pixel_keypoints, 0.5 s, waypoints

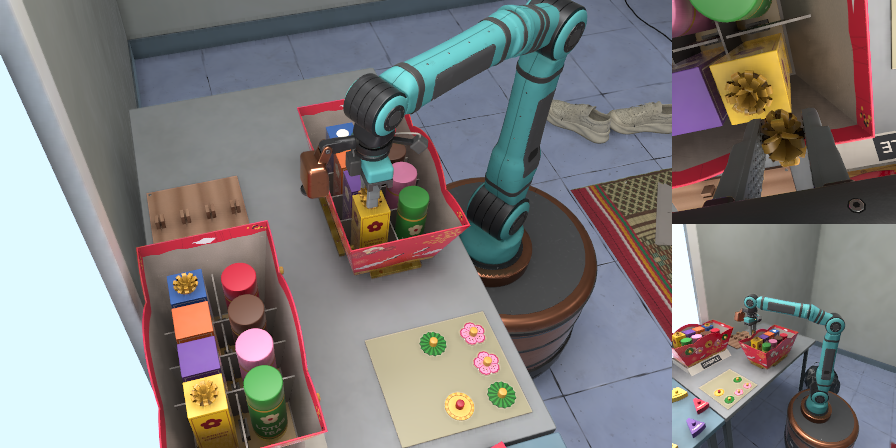R 63 -56 1294, -1 63 78, 27 75 -60, 28. Base. Camera 1188, 1 -64 -77

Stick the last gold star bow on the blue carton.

R511287603507346592512364598 B500500500
